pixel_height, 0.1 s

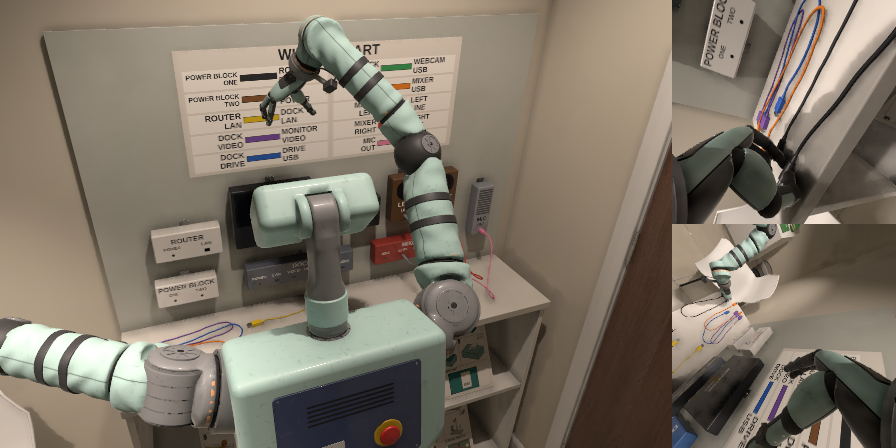R -99 316 1069, 12 85 52, -98 19 -8, 81, tips 13 -10 103, 18 89 104, 3 90 105. L -445 921 830, -34 93 -12, 34 0 -94, 1, tips 15 -28 90, 16 -47 91, 5 -38 52. Base. Camera 921, 0 48 88, 100 -1 0

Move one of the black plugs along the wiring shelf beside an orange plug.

R289115606t500500500i500500500 L144394000500500500502t500501500i500498500m500501501 B500500500
